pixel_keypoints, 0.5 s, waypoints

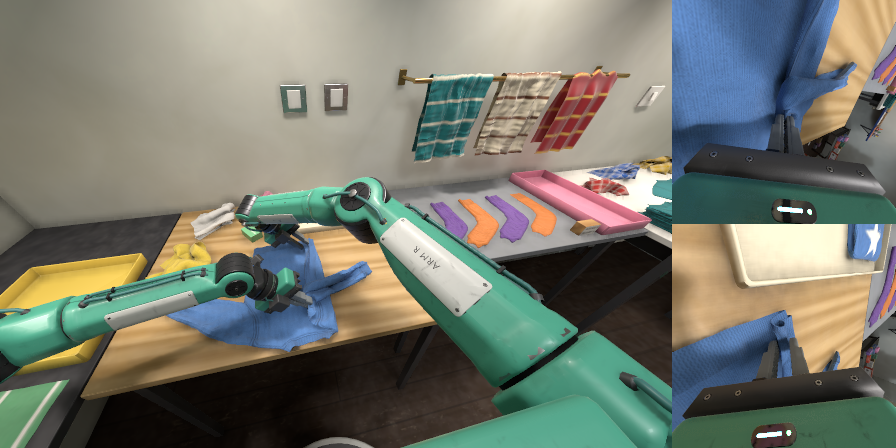R -113 67 766, 61 50 62, 75 -61 -24, 17. L -78 205 592, 62 48 62, 73 -63 -25, 3. Base. Head -12 38. Camera 1341, 0 -78 -62

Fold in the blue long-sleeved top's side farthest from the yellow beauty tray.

R431501488453534492463523490 L433593500472612502468617498 B500500500
